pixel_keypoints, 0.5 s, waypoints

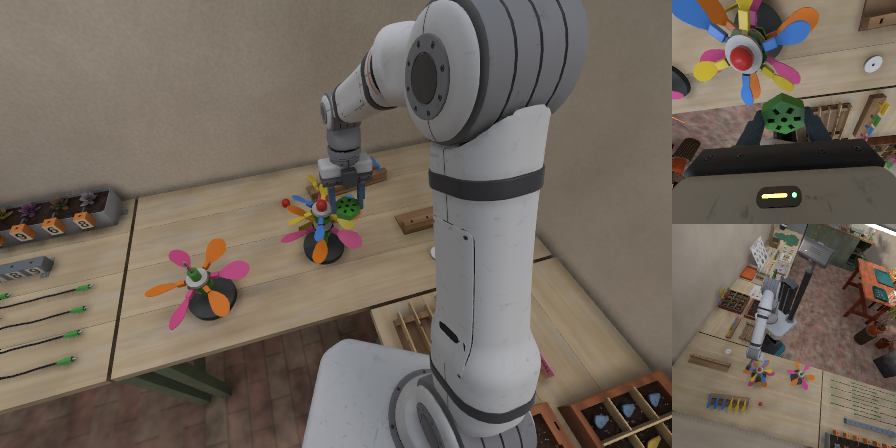R 26 -44 702, 7 78 62, 97 -18 13, 55. Base. Head 11 53. Camera 801, 0 -60 -80

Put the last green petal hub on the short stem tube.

R413428468411499472439491472 B500500500
